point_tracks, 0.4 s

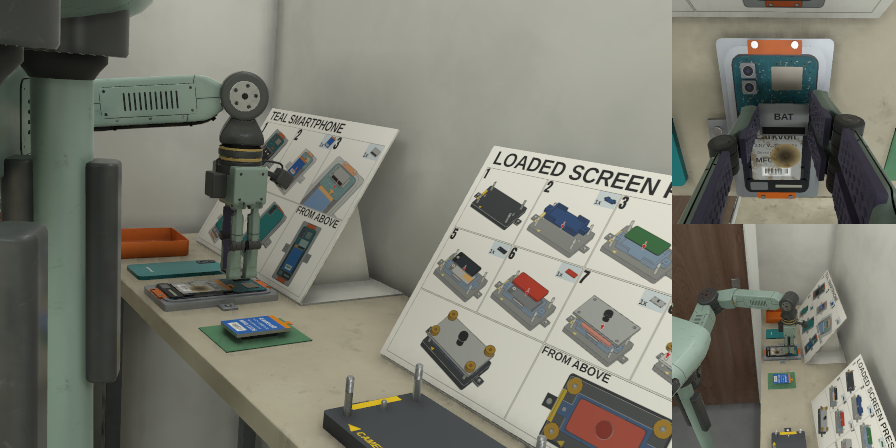R -151 56 1094, -8 98 20, 53 21 -82, 39. Base. Camera 333, 8 -98 -19
0: (238.0, 181.3, 1.070)
1: (225.7, 255.9, 1.118)
2: (242.0, 265.9, 1.070)
base: (0.000, 0.000, 0.000)

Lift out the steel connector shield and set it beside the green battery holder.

0: (240.8, 174.5, 1.052)
1: (232.3, 250.9, 1.100)
2: (246.6, 259.6, 1.058)
